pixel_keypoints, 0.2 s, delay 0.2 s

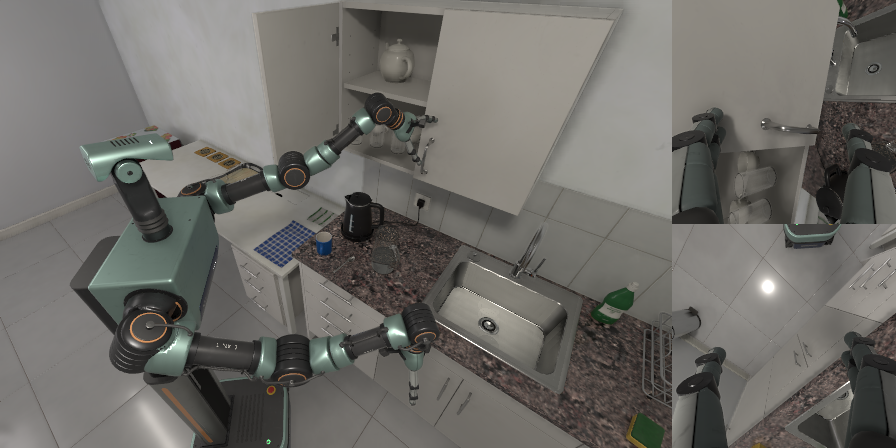R 190 404 835, 0 76 65, -11 -64 76, 126, tips 0 -75 146, 12 74 147, -12 74 147. L 302 -282 1026, 75 23 62, -30 95 2, 126, tips 0 75 145, 12 -74 147, -12 -74 147. Camera 2010, 0 -76 -65

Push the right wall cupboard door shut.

R574685498575760498560680498 L565351516581402516594340509t500500500m500500500
